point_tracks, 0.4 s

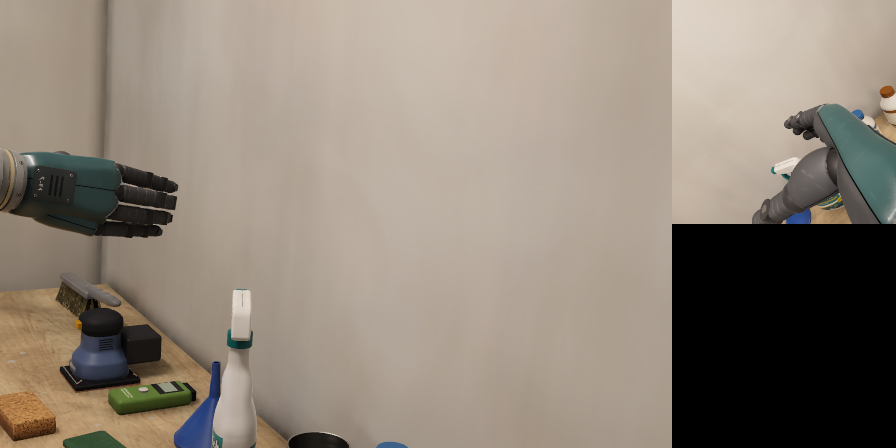R -238 -42 998, 15 5 99, 98 13 -15, 96, tips 15 -12 123, 21 106 124, 4 106 125, -13 107 122, -28 104 102. Camera 1492, 8 -98 -20
0: (67.5, 172.8, 0.880)
1: (65.7, 177.6, 1.007)
2: (166.4, 191.0, 0.989)
3: (0.015, -0.012, 0.123)
4: (0.021, 0.106, 0.124)
5: (0.004, 0.106, 0.125)
6: (-0.013, 0.107, 0.122)
7: (-0.028, 0.104, 0.102)

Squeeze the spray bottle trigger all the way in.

0: (108.0, 178.4, 0.957)
1: (123.2, 177.8, 1.089)
2: (211.0, 176.0, 1.050)
